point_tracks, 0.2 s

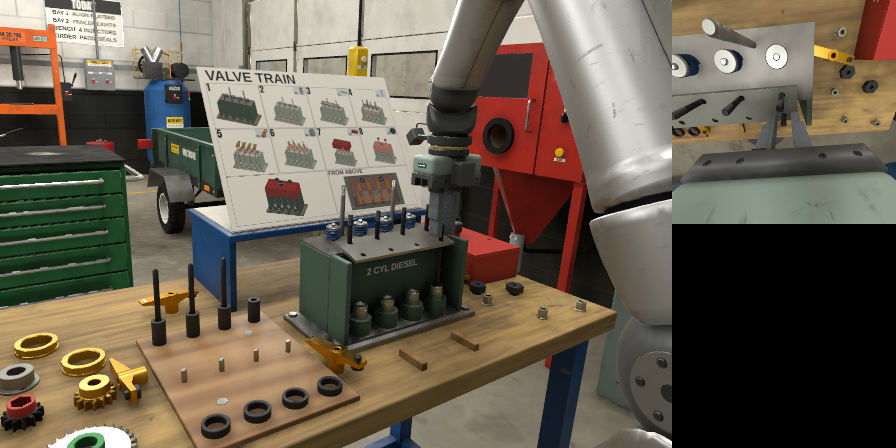R 176 7 826, -3 97 24, 83 -11 55, 20. Base. Camera 366, 4 -97 -26
0: (447.3, 154.3, 0.798)
1: (432.8, 228.5, 0.815)
2: (449.8, 225.7, 0.837)
base: (0.000, 0.000, 0.000)

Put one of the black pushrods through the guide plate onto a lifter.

0: (447.0, 153.6, 0.798)
1: (432.6, 227.8, 0.815)
2: (449.7, 225.0, 0.837)
